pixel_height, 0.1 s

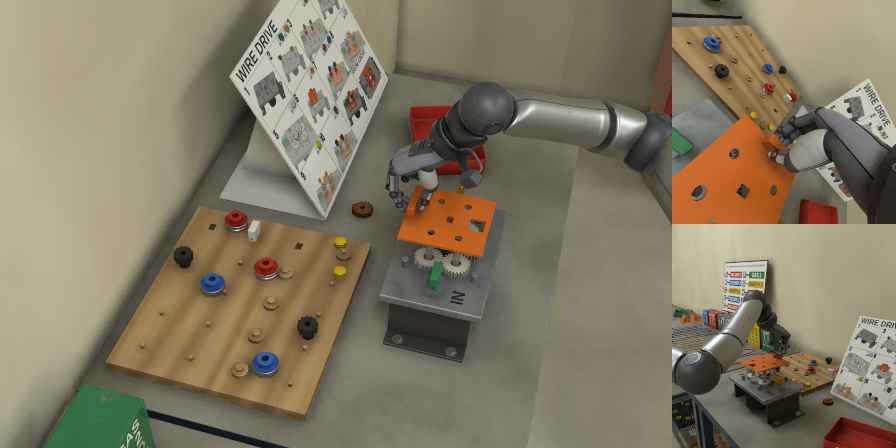R 116 910 973, 7 100 -2, -96 7 28, 7, tips 13 29 104, 20 49 105, 5 49 105, -8 36 47. Base. Camera 1075, 0 70 71, 100 -1 0

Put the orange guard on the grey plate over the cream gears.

R411211150500499499493t502515494i499494498m500493497r500500500 B500500500
